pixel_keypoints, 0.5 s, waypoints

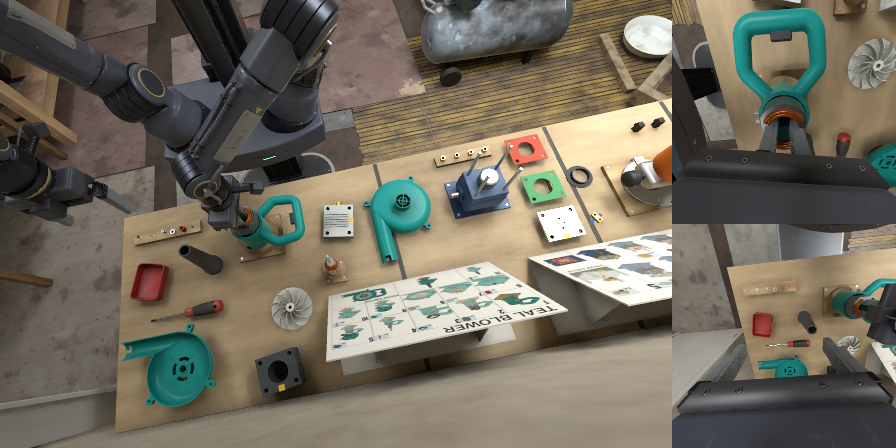R -461 -21 647, 10 35 93, 98 -20 -3, 110. L -230 -12 815, 10 35 93, 3 94 -35, 16. Base. Camera 888, -10 -34 -93

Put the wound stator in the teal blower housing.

R203440500229493500293472500 L393474559410513550411489552 B500500500
